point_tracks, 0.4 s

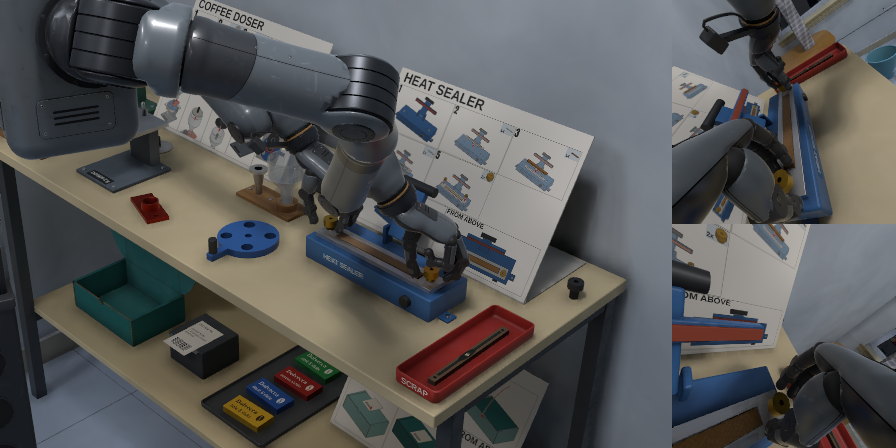R 157 75 1728, -1 87 49, 99 6 -9, 36, tips 17 20 124, 26 73 125, 6 73 124, -13 40 67. L -15 -7 1866, -2 87 49, -91 -22 36, 36, tips 17 -21 124, 26 -73 125, 6 -73 125, -13 -40 67. Base. Camera 1001, 2 -87 -50
0: (435.2, 204.4, 1.669)
1: (414.0, 268.0, 1.731)
2: (448.3, 270.2, 1.725)
3: (0.017, 0.020, 0.124)
4: (0.026, 0.073, 0.125)
5: (0.006, 0.073, 0.124)
6: (-0.013, 0.040, 0.067)
10: (327.9, 157.5, 1.807)
11: (312.3, 215.4, 1.876)
12: (341.1, 222.5, 1.856)
13: (0.017, -0.021, 0.124)
14: (0.026, -0.073, 0.125)
15: (0.006, -0.073, 0.125)
16: (-0.013, -0.040, 0.067)
base: (0.000, 0.000, 0.000)

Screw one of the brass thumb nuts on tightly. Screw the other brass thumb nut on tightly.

0: (437.0, 204.4, 1.670)
1: (419.9, 274.5, 1.714)
2: (445.2, 263.3, 1.745)
5: (0.006, 0.072, 0.125)
10: (328.3, 157.6, 1.807)
11: (312.5, 221.6, 1.857)
12: (342.6, 216.4, 1.875)
15: (0.006, -0.074, 0.125)
16: (-0.013, -0.040, 0.066)
